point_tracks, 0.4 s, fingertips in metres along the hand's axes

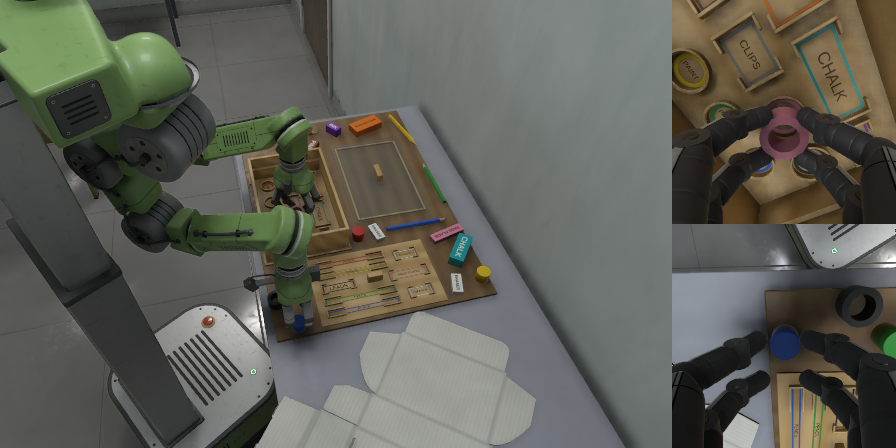R -82 182 1032, 0 67 74, -24 -72 65, 25, tips 18 -20 147, 18 20 147, -18 20 147, -18 -20 147. L -98 -34 1248, 0 66 75, 96 21 -18, 17, tips 19 17 146, 18 -17 146, -18 -16 146, -18 16 146. Base. Camera 964, 0 -67 -74
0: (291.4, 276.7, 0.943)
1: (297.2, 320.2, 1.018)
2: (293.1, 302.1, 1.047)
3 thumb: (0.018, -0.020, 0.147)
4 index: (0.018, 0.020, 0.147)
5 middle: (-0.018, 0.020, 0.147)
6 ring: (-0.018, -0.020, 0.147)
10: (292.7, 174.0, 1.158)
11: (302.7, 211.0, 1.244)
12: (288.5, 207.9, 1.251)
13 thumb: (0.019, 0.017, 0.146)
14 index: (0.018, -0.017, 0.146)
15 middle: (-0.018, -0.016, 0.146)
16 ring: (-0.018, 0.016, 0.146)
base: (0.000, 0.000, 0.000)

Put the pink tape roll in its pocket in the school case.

0: (291.6, 277.2, 0.945)
1: (297.4, 320.6, 1.019)
2: (293.2, 302.4, 1.048)
3 thumb: (0.018, -0.021, 0.147)
10: (292.6, 174.4, 1.160)
11: (300.1, 211.0, 1.247)
12: (291.1, 209.0, 1.251)
13 thumb: (0.018, 0.015, 0.145)
14 index: (0.018, -0.014, 0.145)
15 middle: (-0.018, -0.015, 0.145)
16 ring: (-0.018, 0.014, 0.145)
